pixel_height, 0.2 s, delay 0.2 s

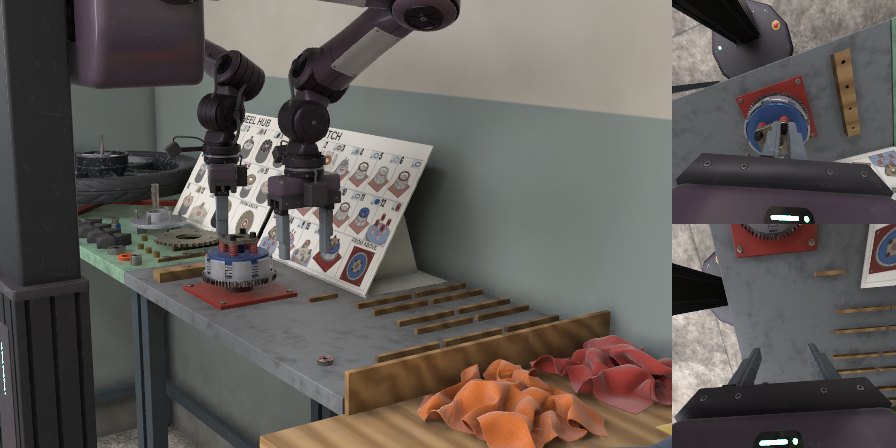R -51 377 1564, 0 100 1, 84 0 55, 66. L -208 385 1763, -2 100 -1, -16 1 99, 9. Base. Camera 508, 0 21 98, 100 0 0

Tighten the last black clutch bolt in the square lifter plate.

R304248131500500500500 L221227122498596499491 B500500500
